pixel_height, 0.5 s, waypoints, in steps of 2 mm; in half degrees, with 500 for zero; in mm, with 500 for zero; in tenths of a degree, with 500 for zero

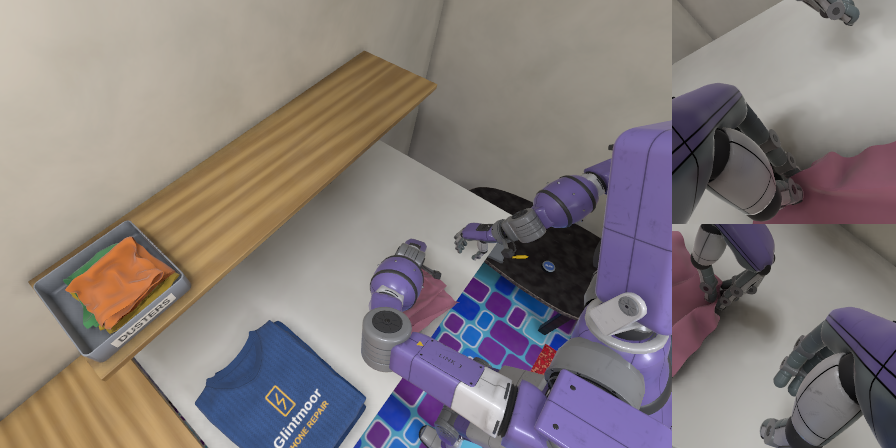R 409 963 537, 4 99 -11, -76 10 64, 30, tips 15 24 124, 21 69 125, 4 70 125, -13 69 122. L 252 1021 526, 3 100 -3, -38 -2 -92, 0, tips 16 -34 124, 21 -48 125, 4 -46 125, -12 -47 121. Base. Camera 1826, 0 83 56, 100 0 0

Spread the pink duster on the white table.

R467252432500500500501t500500500i500500500m500501500 L413260411t506458477i496526485m501513492r500500500 B500500500
